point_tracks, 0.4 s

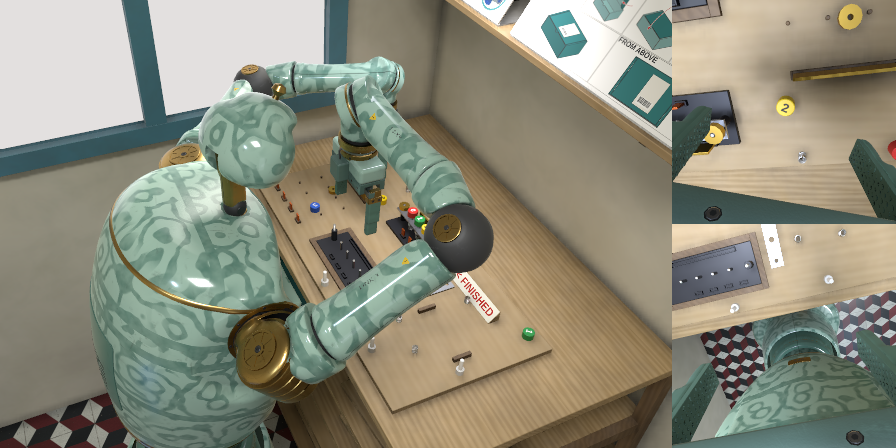R 34 -30 1216, -3 76 65, 42 60 -68, 110. L 99 -151 1613, -1 80 60, -7 -60 80, 110. Base. Camera 1080, 2 -76 -65
0: (357.7, 149.9, 1.138)
1: (338.9, 185.2, 1.260)
2: (370.8, 228.2, 1.172)
10: (380.0, 112.9, 1.542)
11: (373.9, 144.7, 1.665)
12: (380.8, 173.6, 1.561)
base: (0.000, 0.000, 0.000)

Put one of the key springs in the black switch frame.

0: (357.5, 150.2, 1.138)
1: (338.7, 185.4, 1.260)
2: (370.6, 228.4, 1.172)
10: (384.5, 112.0, 1.539)
11: (377.2, 141.2, 1.666)
12: (384.5, 172.5, 1.567)
